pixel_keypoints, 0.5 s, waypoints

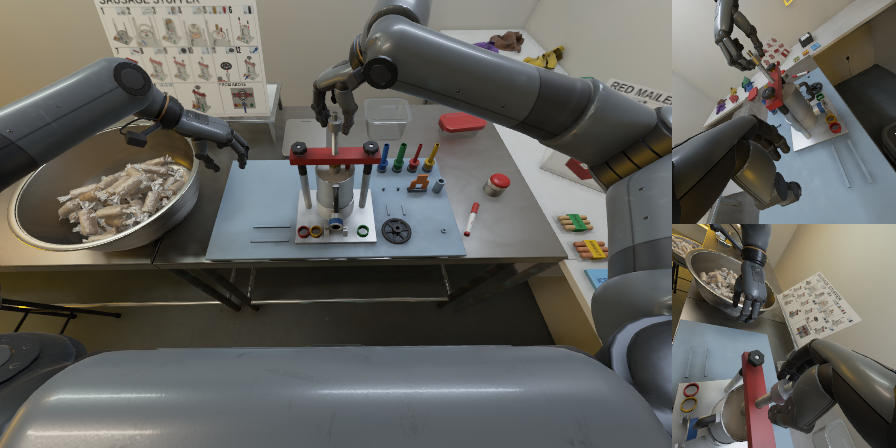R -2 -215 512, 2 52 86, -77 -53 35, 36, tips 16 19 123, 26 71 124, 6 73 125, -13 40 63. L -261 -145 582, 0 52 85, -95 27 -17, 42, tips 17 -18 123, 26 -77 124, 6 -76 124, -13 -41 66. Base. Head 0 58. Camera 654, 0 -52 -85

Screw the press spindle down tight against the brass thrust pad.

R496255497507343525488351471t501507500i499494501m500494500r500500504 L368343502380414503403406500t500500500i500500500m500500500r500500499 B500500500
